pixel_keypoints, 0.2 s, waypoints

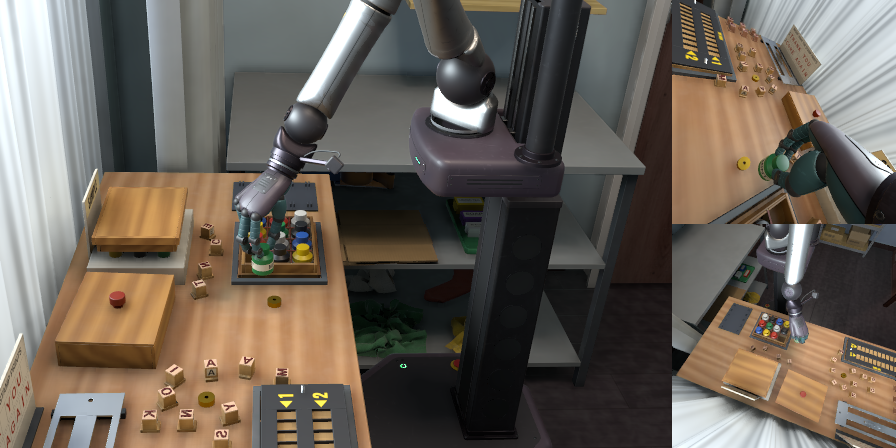R -131 40 1492, -5 86 50, -68 33 -65, 18, tips 16 31 124, 24 64 125, 7 65 125, -10 42 57, -22 42 51. Base. Camera 1693, 5 -87 -50

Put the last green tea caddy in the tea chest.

R421419551425499546417507552t501518494i498491497m499490496r501499500l501499501 B499501500
